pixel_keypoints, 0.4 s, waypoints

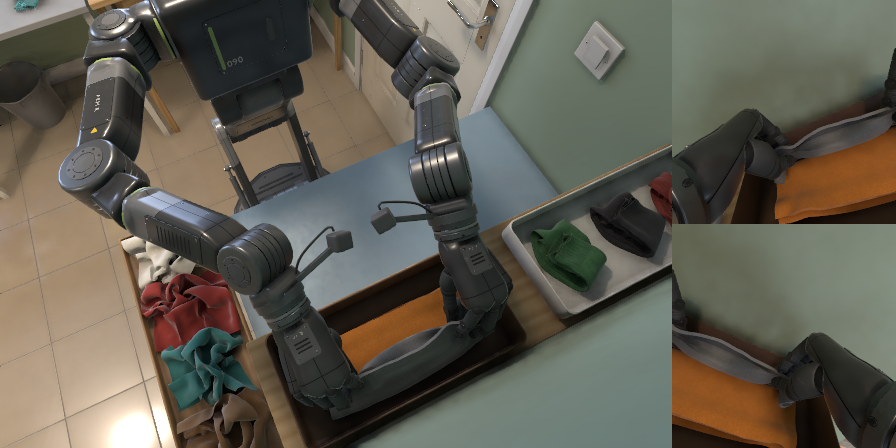R 21 218 574, 38 60 70, 31 63 -71, 2, tips 19 34 125, 23 52 126, 2 51 126, -11 45 120, -28 49 109. L 177 147 599, 2 77 64, -47 -56 68, 5, tips 14 -33 125, 20 -53 126, 4 -53 126, -12 -46 121, -27 -49 109. Base. Camera 1043, -3 -40 -92

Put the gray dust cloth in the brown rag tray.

R479679520508713524512730532t500535484i496480491m503489494r500501500l500500500 L632564519609634523618650530t504466485i499519492m501509495r500502499l500500500
